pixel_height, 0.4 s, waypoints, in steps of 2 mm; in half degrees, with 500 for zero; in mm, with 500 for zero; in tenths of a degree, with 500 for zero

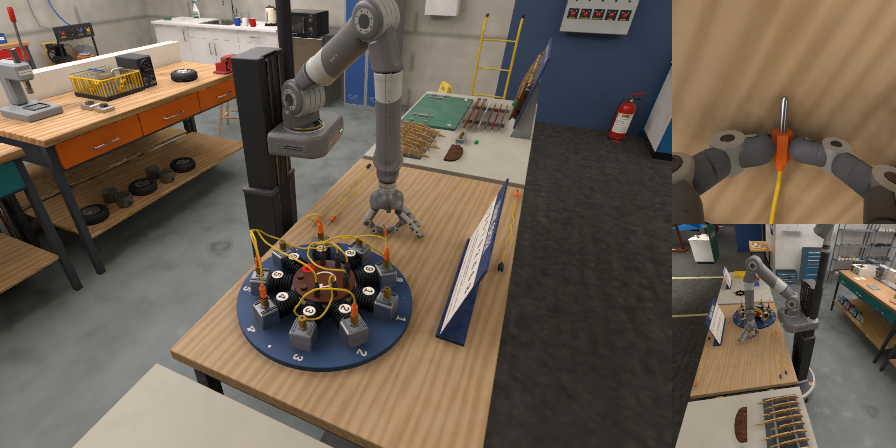R 169 799 1143, 3 100 0, 100 -3 1, 10, tips 0 -19 157, 30 116 164, 0 14 159, -30 116 164. Base. Camera 1644, 0 56 83, 100 0 0

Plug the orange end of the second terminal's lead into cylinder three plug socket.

R384228430500501500490t500503499i500496503m500496498r500496503 B500500500
